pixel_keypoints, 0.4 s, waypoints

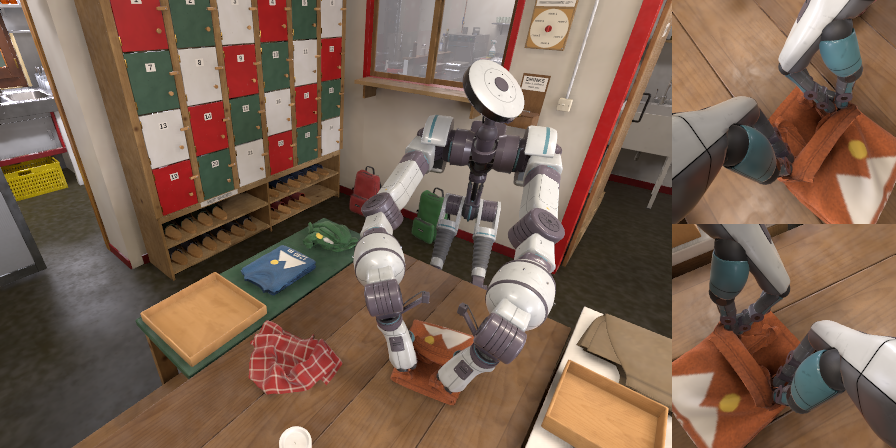R 206 364 1065, 29 36 88, 4 92 -39, 0, tips 22 45 154, 31 63 155, 6 61 154. L 324 396 1011, 30 37 88, 70 -71 6, 0, tips 21 -51 153, 30 -63 155, 6 -64 154. Base. Camera 902, 2 -86 -51

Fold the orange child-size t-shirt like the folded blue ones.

R565686487569691485570702483t501521492i498486494m500494497 L618716487619722485614730483t502481493i500513495m500505497 B500500500
